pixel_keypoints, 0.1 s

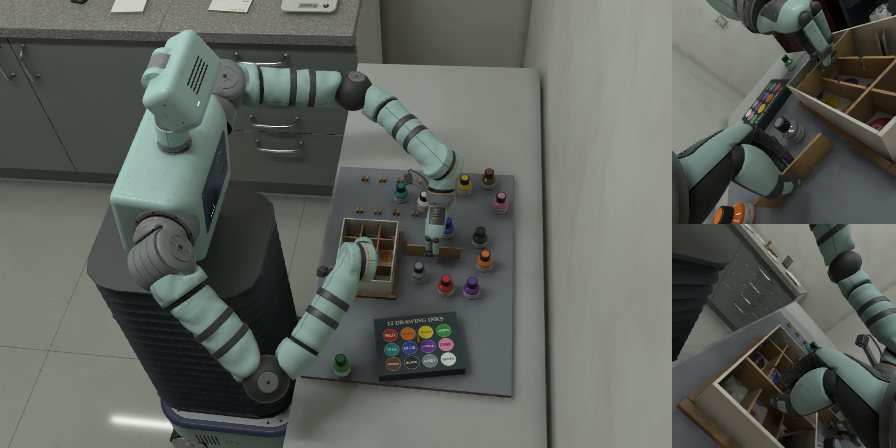R 62 92 1726, 10 55 83, 16 -83 54, 0, tips 12 33 104, 17 44 105, 3 45 105. L 222 54 1763, 9 62 78, 15 -79 60, 13, tips 12 -27 104, 18 -53 106, 3 -52 105. Base. Camera 1482, -9 -62 -78

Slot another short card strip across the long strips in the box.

R522521506526570506527559506t500509497i500494498m500496498 L595485500596523501595544499t500500500i500499500m500500500 B500500500
